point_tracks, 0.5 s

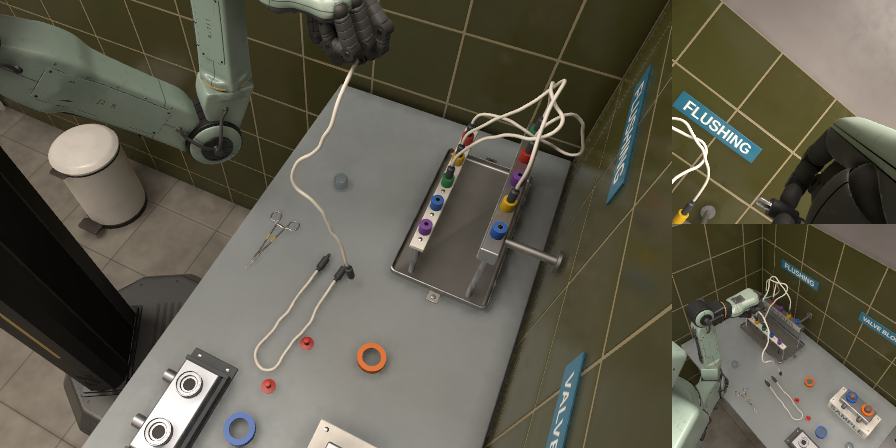R 42 -226 717, 46 70 54, 73 5 -68, 0, tips 24 43 127, 25 69 130, 8 54 75, -14 51 67. Base. Camera 1770, 0 -55 -83
0: (324.7, -19.0, 0.652)
1: (359.6, 63.9, 0.724)
2: (370.5, 61.5, 0.711)
3: (0.024, 0.043, 0.127)
4: (0.025, 0.069, 0.130)
5: (0.008, 0.054, 0.075)
6: (-0.014, 0.051, 0.067)
base: (0.000, 0.000, 0.000)

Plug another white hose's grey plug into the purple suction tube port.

0: (305.9, -40.9, 0.748)
1: (334.6, 40.1, 0.798)
2: (346.1, 34.8, 0.791)
3: (0.028, 0.070, 0.111)
4: (0.030, 0.042, 0.110)
